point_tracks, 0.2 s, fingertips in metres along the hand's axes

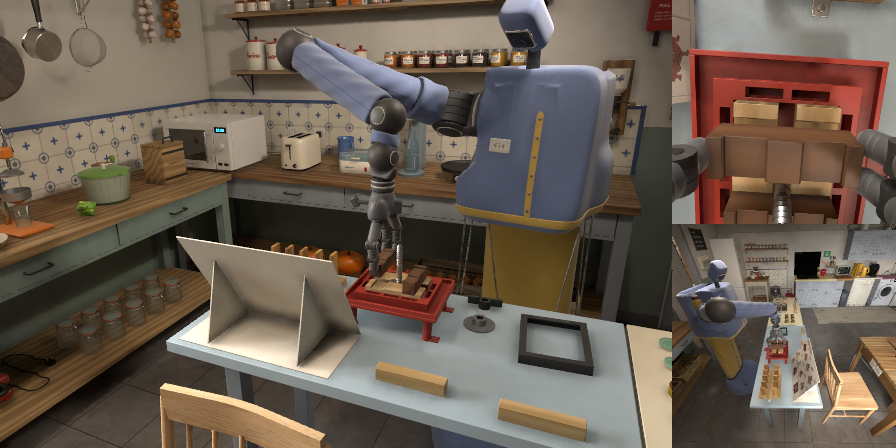R 122 82 1303, 3 94 33, 42 -31 85, 104, tips 0 -63 177, 15 63 178, -15 63 178. Base. Camera 1520, -3 -94 -33
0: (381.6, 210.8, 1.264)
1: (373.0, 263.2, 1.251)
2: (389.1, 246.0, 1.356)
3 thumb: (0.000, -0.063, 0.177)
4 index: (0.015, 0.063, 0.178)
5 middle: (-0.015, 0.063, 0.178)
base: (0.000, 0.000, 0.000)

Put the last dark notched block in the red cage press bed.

0: (381.9, 217.5, 1.270)
1: (374.3, 268.6, 1.263)
2: (388.3, 253.2, 1.356)
3 thumb: (0.000, -0.038, 0.176)
4 index: (0.015, 0.043, 0.178)
5 middle: (-0.015, 0.042, 0.178)
